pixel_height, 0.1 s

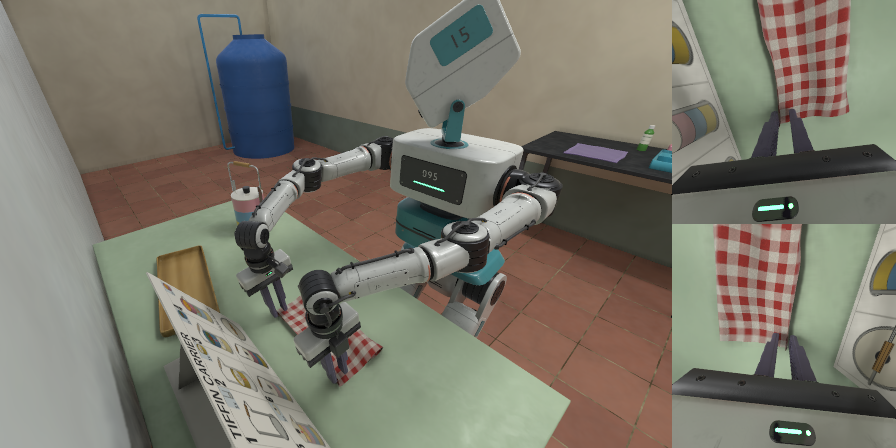R -173 640 636, 11 99 9, -77 14 -62, 20. L -12 640 443, 11 99 9, 78 -14 62, 20. Base. Camera 666, -1 51 86, 100 2 0

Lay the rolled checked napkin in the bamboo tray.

R274304044496501504500 L333368044496500504500 B500500500
